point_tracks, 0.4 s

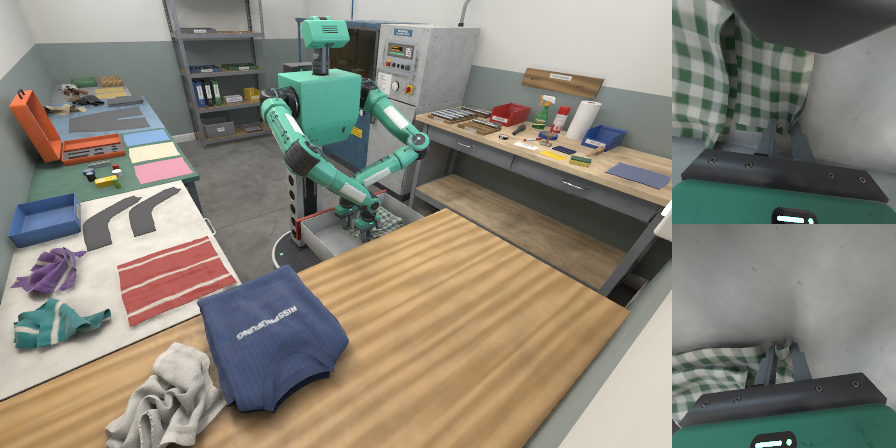R 137 67 1386, -1 78 63, -82 36 -45, 21. L 53 10 1464, 2 81 59, -82 35 -46, 22. Base. Camera 1555, 3 -82 -58
0: (367.0, 216.9, 1.311)
1: (368.4, 236.0, 1.395)
2: (361.6, 239.4, 1.377)
10: (346.1, 204.0, 1.393)
11: (342.5, 226.6, 1.454)
12: (349.4, 223.5, 1.473)
base: (0.000, 0.000, 0.000)

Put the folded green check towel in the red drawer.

0: (367.9, 216.8, 1.315)
1: (368.4, 236.3, 1.397)
2: (363.3, 238.8, 1.383)
10: (347.4, 203.9, 1.399)
11: (344.5, 226.0, 1.462)
12: (349.6, 223.8, 1.476)
